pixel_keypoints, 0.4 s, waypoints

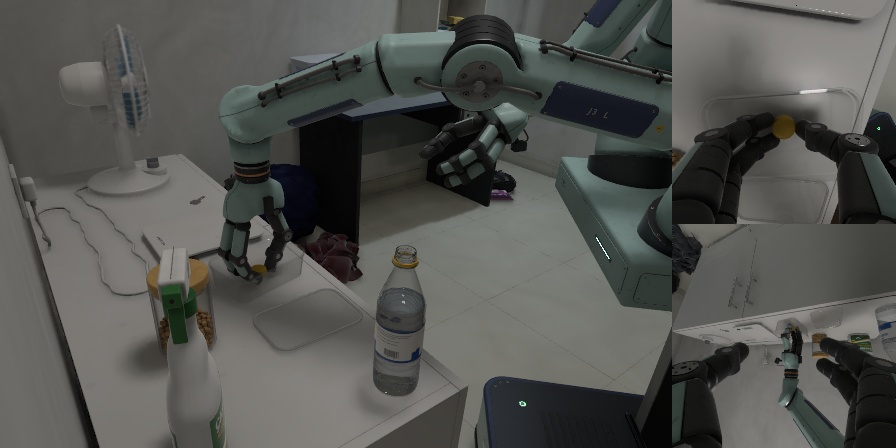R 195 -117 926, -81 57 13, 17 44 -88, 92, tips 0 -58 176, 15 56 178, -15 56 178. L -142 80 912, -1 89 45, 70 -31 64, 22, tips 0 25 177, 15 -22 178, -15 -17 177. Camera 510, 1 -89 -45

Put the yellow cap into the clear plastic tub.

R657348500592390503614422497t500500500i500500500m500500500 L417438475432524479409537473t500505500i500495500m500493500
